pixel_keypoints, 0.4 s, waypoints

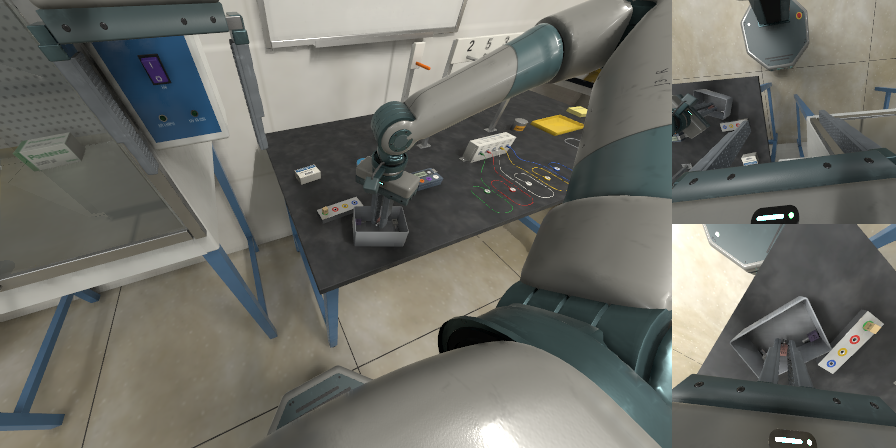R 116 -10 597, 5 61 79, -78 -47 41, 13. L -169 -99 297, 0 66 75, -90 32 -28, 128. Camera 480, 0 -66 -75

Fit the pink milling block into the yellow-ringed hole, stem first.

R550401442547460458540457447 L316211497309407499427370498
